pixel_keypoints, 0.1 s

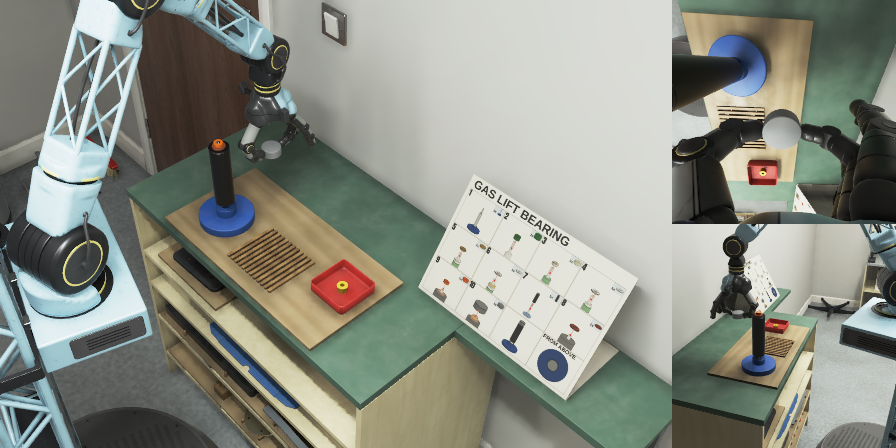R -152 -175 2010, 1 71 70, 74 -47 47, 42, tips 0 -36 159, 30 94 176, 0 29 159, -30 96 176. Camera 2269, 0 -72 -69

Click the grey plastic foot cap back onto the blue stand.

R421308481417377484432364481t500508497i500500500m500487495r500500500
